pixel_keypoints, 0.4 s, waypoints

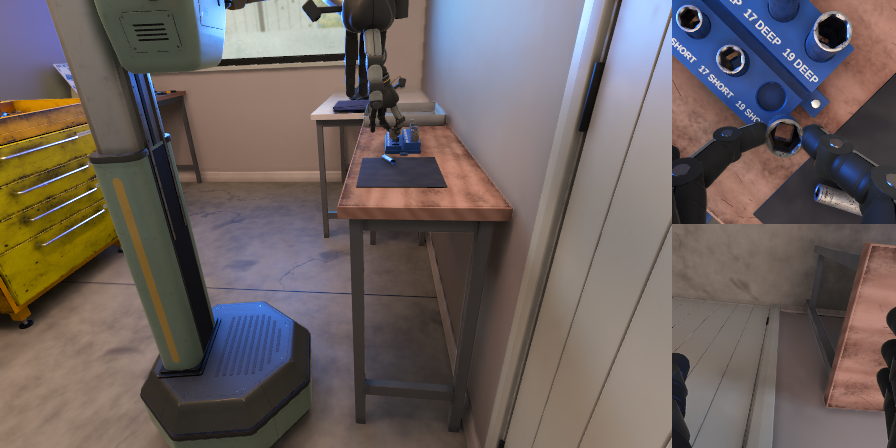R 52 -212 570, 4 90 44, -5 -44 90, 126, tips 0 -75 145, 23 74 147, 0 74 147, -23 74 147. L 185 -309 1158, 33 74 58, 54 35 -76, 19, tips 0 20 144, 23 -86 142, 0 -17 146, -23 -81 144. Base. Camera 1128, -5 -90 -44

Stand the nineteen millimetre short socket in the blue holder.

R531171500538310499526295500 L549312526561362529556361519t500478490i500499500m500532483r500500500 B500500500
